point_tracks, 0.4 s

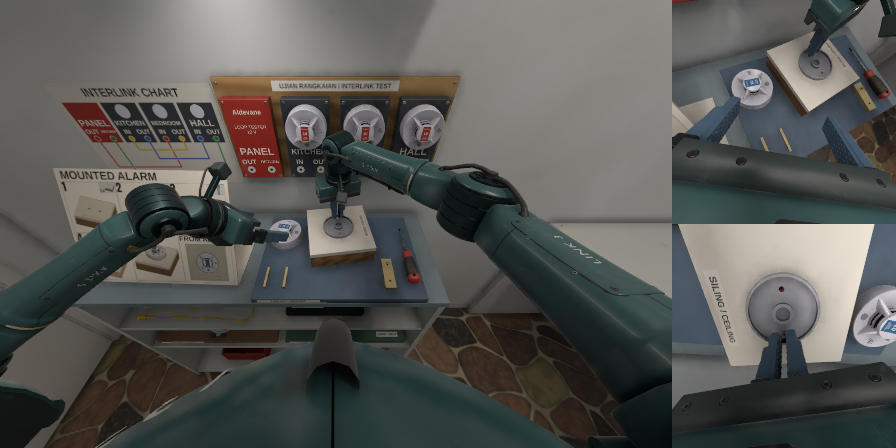R 4 -31 656, -1 67 74, -95 22 -22, 8. L -159 4 500, 42 10 90, 81 40 -42, 105. Base. Head -1 45. Camera 1350, 0 -71 -71
0: (337.2, 178.9, 0.567)
1: (340.9, 211.4, 0.659)
2: (331.8, 213.4, 0.653)
10: (215.1, 218.3, 0.392)
11: (283.7, 236.6, 0.474)
12: (245.5, 214.0, 0.526)
base: (0.000, 0.000, 0.000)
head: (-0.009, 0.785)

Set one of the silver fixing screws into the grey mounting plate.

0: (337.4, 180.4, 0.570)
1: (340.6, 212.6, 0.662)
2: (332.5, 214.4, 0.656)
10: (215.2, 218.3, 0.392)
11: (283.7, 236.6, 0.474)
12: (245.6, 214.0, 0.526)
